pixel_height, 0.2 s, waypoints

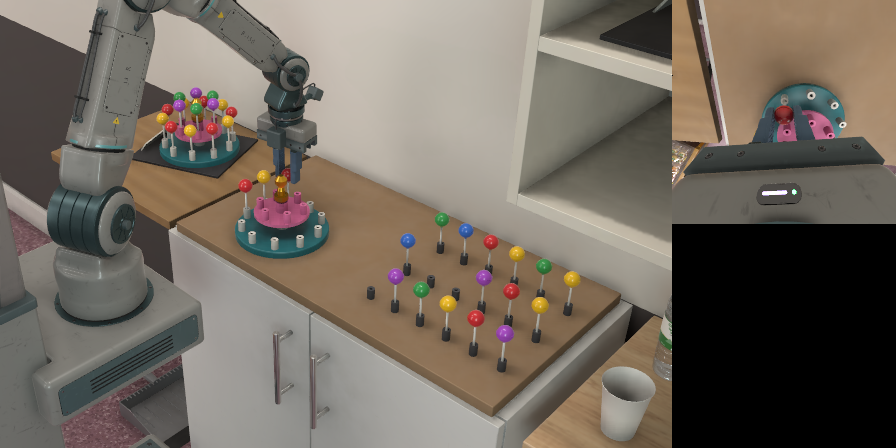R -86 866 1565, 0 100 2, 84 1 -54, 26. Base. Camera 976, 1 53 85, 100 -1 0

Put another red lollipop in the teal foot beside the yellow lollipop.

R287173109500500500515
